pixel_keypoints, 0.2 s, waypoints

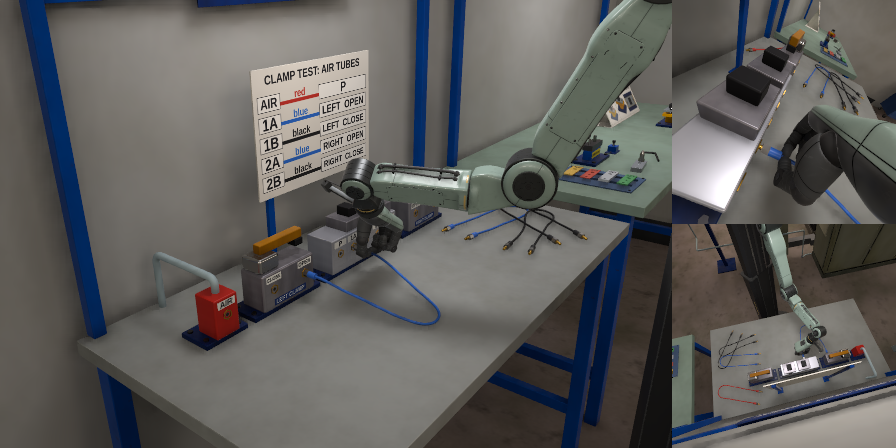R 81 79 1493, -18 89 42, 70 -19 69, 0, tips 22 47 128, 25 64 130, 8 52 82, -13 48 74. Base. Camera 689, -2 -92 -38

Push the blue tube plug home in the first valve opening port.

R540479503527547503532544503t503517490i504483490m500500496r500501498 B500500500
